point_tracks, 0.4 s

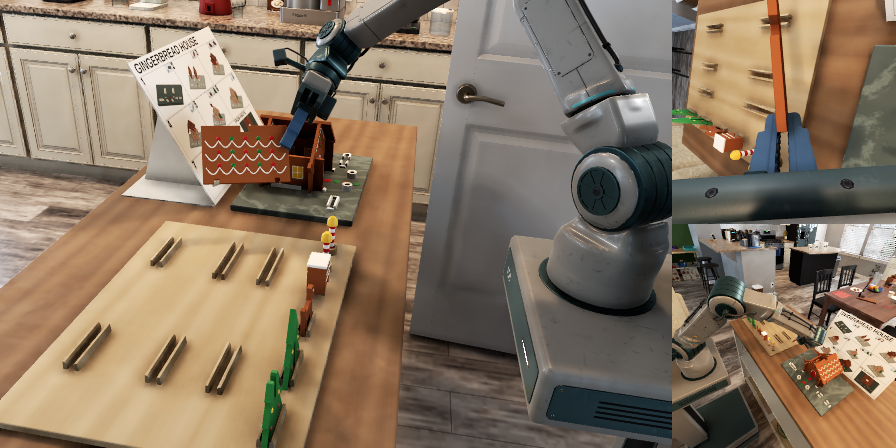R -88 -145 1022, -42 87 -24, -19 18 97, 7. Base. Camera 513, 6 -88 -47
0: (315.0, 86.9, 1.052)
1: (286.7, 139.3, 1.010)
2: (285.1, 144.0, 1.035)
base: (0.000, 0.000, 0.000)

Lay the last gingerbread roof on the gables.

0: (350.0, 79.6, 1.120)
1: (313.8, 121.6, 1.079)
2: (314.2, 126.7, 1.098)
